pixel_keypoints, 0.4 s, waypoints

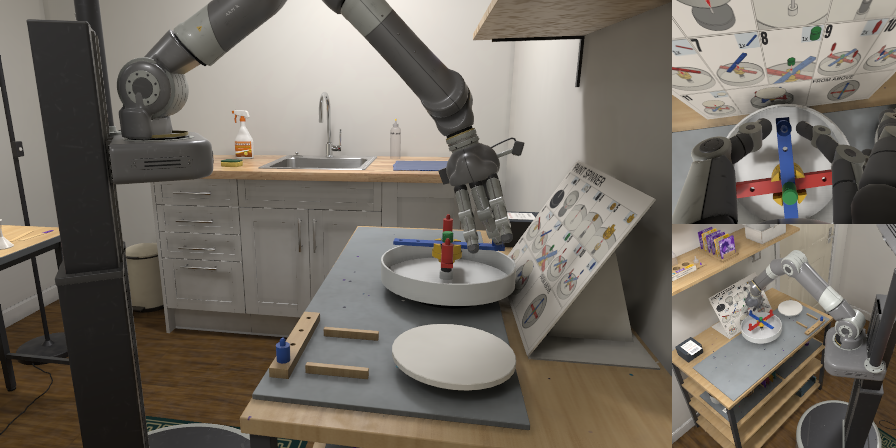R 318 12 996, 37 92 8, -37 22 -90, 32, tips 0 -29 176, 30 121 160, 0 27 178, -30 120 162. Base. Camera 416, -2 -97 -25

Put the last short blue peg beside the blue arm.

R631378474653461478650469471t500499500i500503497m500501500r500505496 B500500500
